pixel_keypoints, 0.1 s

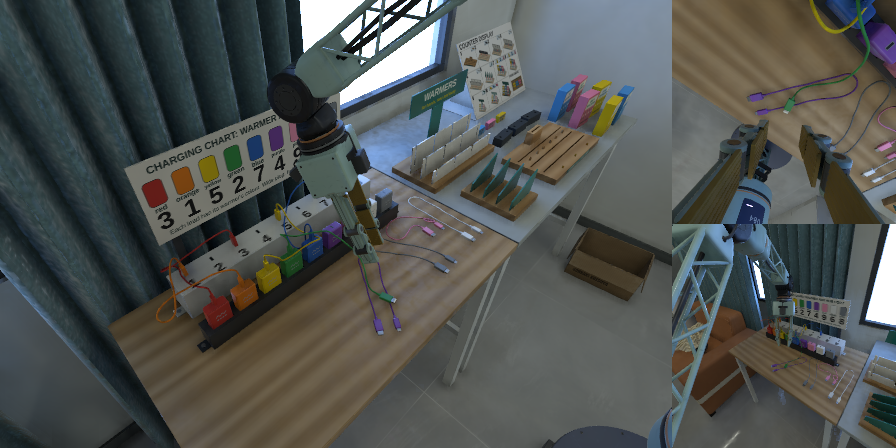R 71 42 808, 38 78 50, 26 -61 75, 46. Camera 744, -2 -75 -66

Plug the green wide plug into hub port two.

R511481523534561516543529510
